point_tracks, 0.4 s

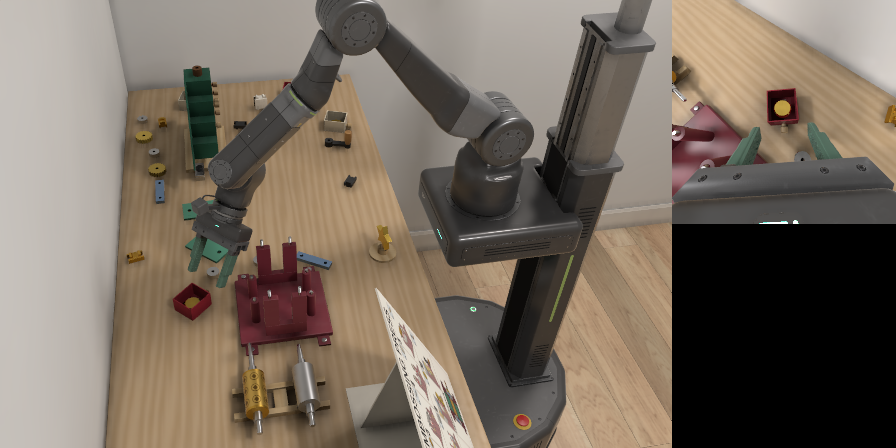R -260 100 1439, -34 92 20, -82 -39 41, 66. Base. Camera 1097, 2 -74 -67
0: (225.1, 218.0, 1.415)
1: (222.8, 281.7, 1.421)
2: (191.0, 263.7, 1.456)
base: (0.000, 0.000, 0.000)

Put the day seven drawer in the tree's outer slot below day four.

0: (221.7, 228.2, 1.419)
1: (219.4, 291.6, 1.425)
2: (187.8, 273.4, 1.461)
